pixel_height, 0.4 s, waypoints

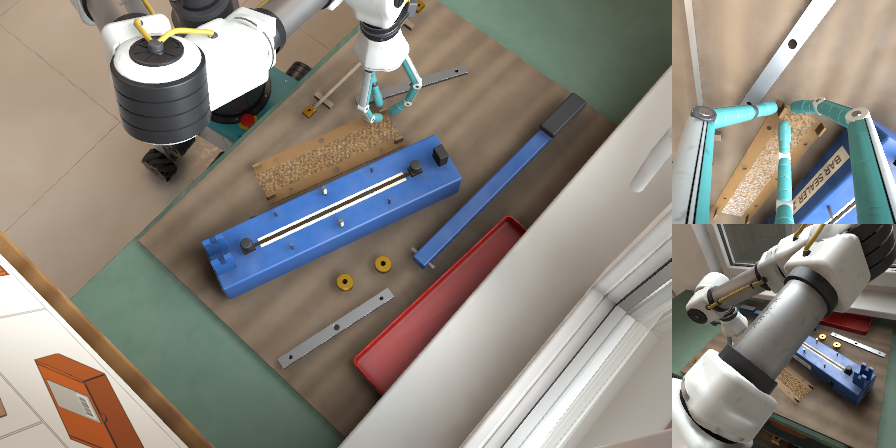R 32 1105 638, 4 99 -11, 43 -11 -90, 19, tips 0 -16 199, 14 8 200, -13 8 200. Base. Camera 1136, -4 93 36, 100 5 0

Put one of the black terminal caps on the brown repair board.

R383102052500500500501t500499500i500500500m500500500 B500500500
